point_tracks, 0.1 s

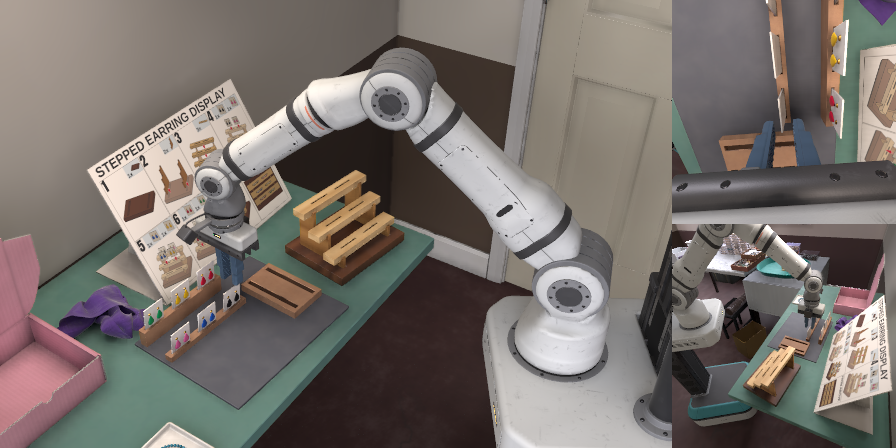R -195 94 1569, 1 80 60, -80 -36 49, 20. Base. Camera 1111, -1 -80 -60
0: (224.8, 222.0, 1.497)
1: (238.4, 277.7, 1.560)
2: (222.7, 269.5, 1.579)
base: (0.000, 0.000, 0.000)

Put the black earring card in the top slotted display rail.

0: (222.0, 225.5, 1.495)
1: (235.4, 281.2, 1.557)
2: (219.7, 272.9, 1.576)
